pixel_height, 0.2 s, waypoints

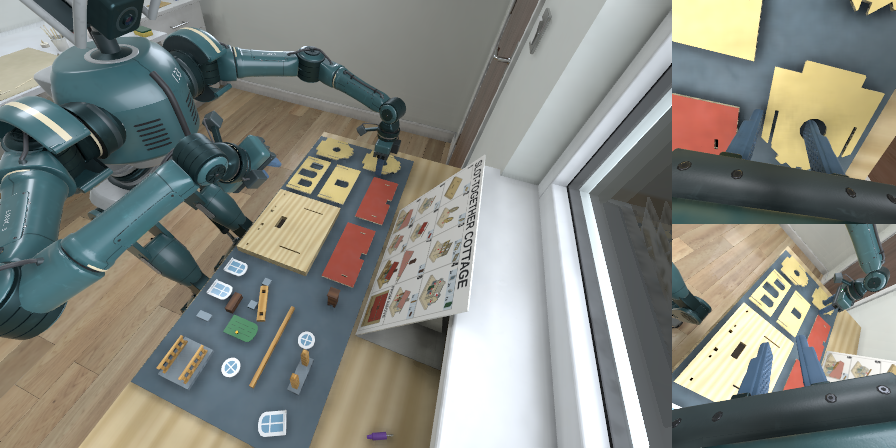R -125 425 515, 31 64 71, 71 -65 27, 29. L 187 652 819, 0 100 0, 37 0 93, 49. Base. Camera 679, 4 76 65, 100 -5 0

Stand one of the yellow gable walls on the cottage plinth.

R268167253 L380166026500500500485 B500500500
